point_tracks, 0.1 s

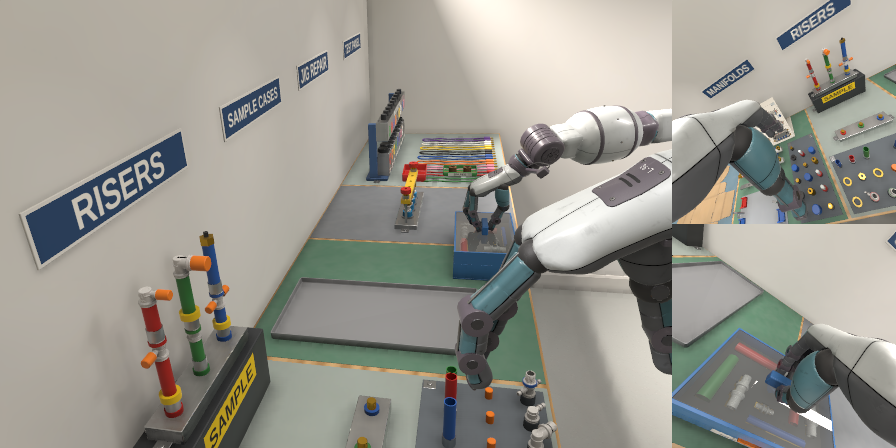R 398 0 1424, 0 90 43, -97 -10 21, 9, tips 20 40 152, 34 69 154, 10 70 154. L 181 99 406, 6 91 42, 100 -2 -9, 119, tips 22 14 152, 30 -130 154, 6 -130 154. Base. Camera 714, -6 -91 -41
0: (488.2, 181.2, 1.372)
1: (488.3, 223.4, 1.421)
2: (477.1, 222.3, 1.427)
3: (0.020, 0.040, 0.152)
4: (0.034, 0.069, 0.154)
5: (0.010, 0.070, 0.154)
10: (594.1, 209.2, 0.356)
11: (665.7, 352.4, 0.400)
12: (478.6, 352.4, 0.412)
13: (0.022, 0.014, 0.152)
14: (0.030, -0.130, 0.154)
15: (0.006, -0.130, 0.154)
base: (0.000, 0.000, 0.000)

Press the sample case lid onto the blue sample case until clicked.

0: (487.3, 189.4, 1.382)
1: (486.1, 230.9, 1.431)
2: (478.5, 230.2, 1.436)
3: (0.024, 0.067, 0.143)
4: (0.031, 0.055, 0.149)
5: (0.008, 0.058, 0.148)
10: (587.1, 206.6, 0.359)
11: (659.4, 349.1, 0.403)
12: (473.6, 349.4, 0.415)
